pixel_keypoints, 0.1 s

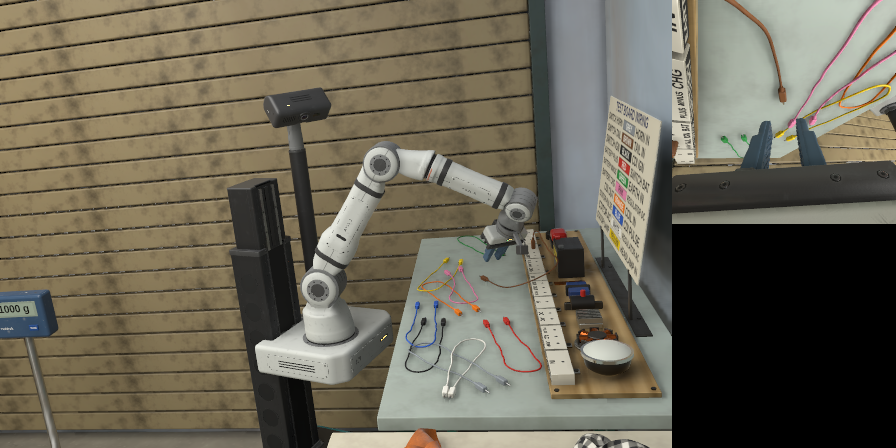R 440 89 1964, -15 62 77, -94 15 -30, 26. Base. Camera 1534, -12 -96 -25

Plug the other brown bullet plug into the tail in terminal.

R669528497661558500647564501 B500500500
